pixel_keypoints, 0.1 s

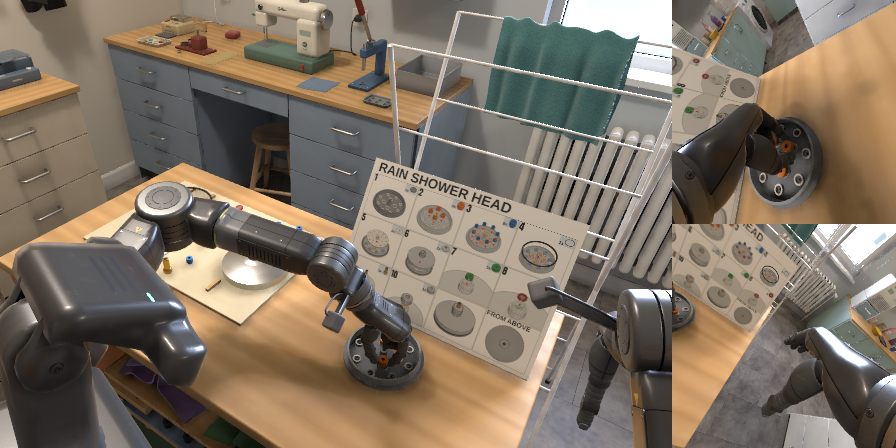R 314 192 597, -4 81 58, 55 -47 69, 96, tips 15 -12 123, 21 106 124, 4 106 125, -13 107 122, -28 104 102. L 88 246 897, -4 81 58, -99 -13 11, 7, tips 15 -30 124, 16 -60 126, 6 -44 70, -10 -41 62, -22 -40 56. Base. Camera 748, 3 -81 -58

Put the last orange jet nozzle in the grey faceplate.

R794630500747787500764688500 L554633503541701502552703503t501496499i501504499m500500501r500500500l500500500 B500500500
